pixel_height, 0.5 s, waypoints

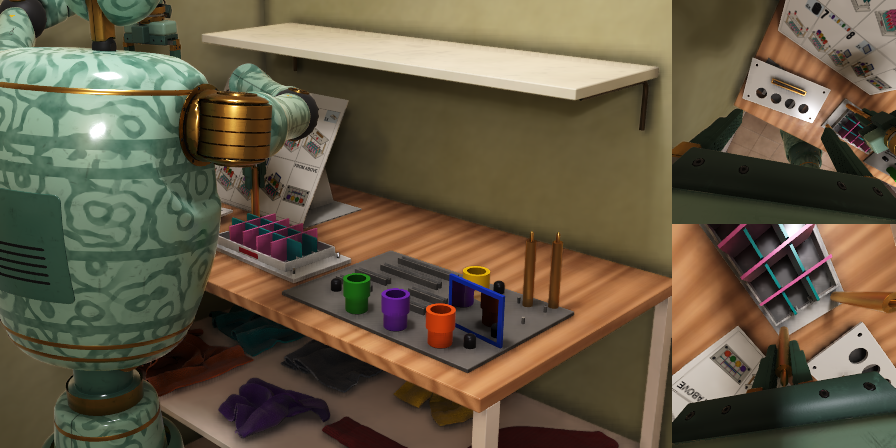R -180 572 1925, -1 100 -1, -92 -1 -39, 17. L -405 365 2059, 0 100 0, 88 0 -47, 110. Base. Camera 685, 0 33 94, 100 1 0

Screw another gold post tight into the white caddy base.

R254187102500500500483 L153075320 B500500500
